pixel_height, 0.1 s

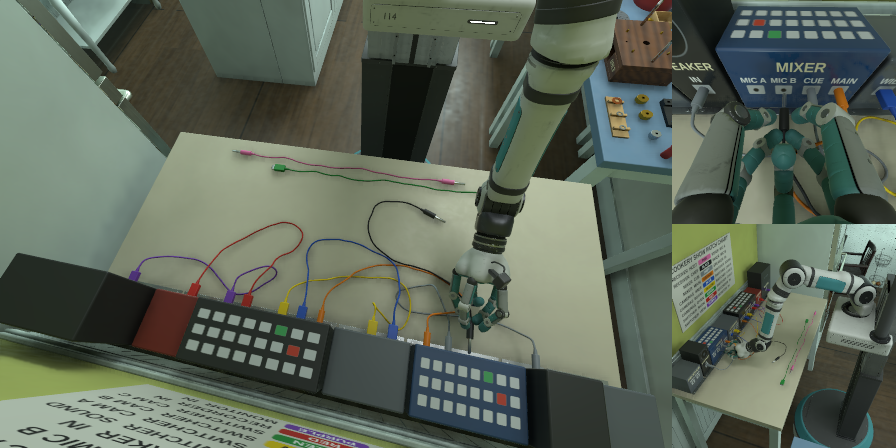R 238 675 81, -17 55 -82, -49 67 56, 23, tips 0 -28 146, 27 -9 147, 6 7 145, 12 -17 93, -8 -4 145. Base. Camera 735, -6 91 41, 100 7 0

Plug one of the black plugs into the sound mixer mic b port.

R471321060499500500485t500500500i500500499m493494495r500500500l510506493 B500500500
